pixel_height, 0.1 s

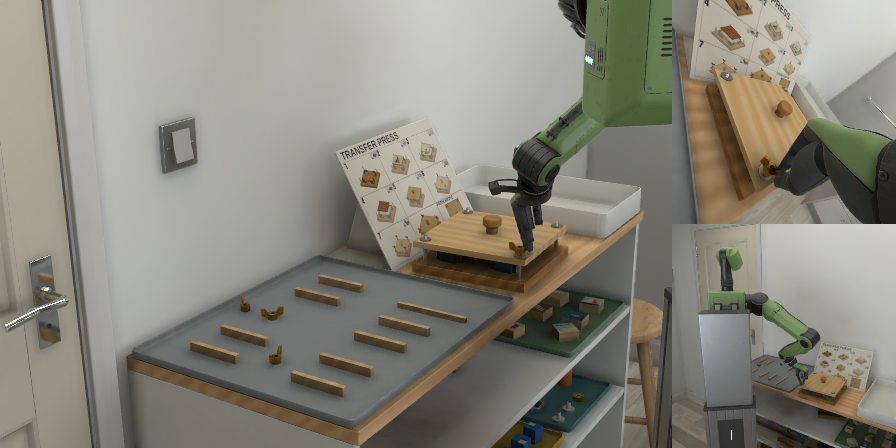R 361 667 1877, 14 99 3, -2 -2 100, 0, tips 15 38 125, 16 56 127, 6 44 66, -10 41 59. Base. Camera 766, -1 31 95, 100 2 0

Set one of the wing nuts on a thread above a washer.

R526242099499502501507t500491500i498511500m500500502r500500501 B500500500
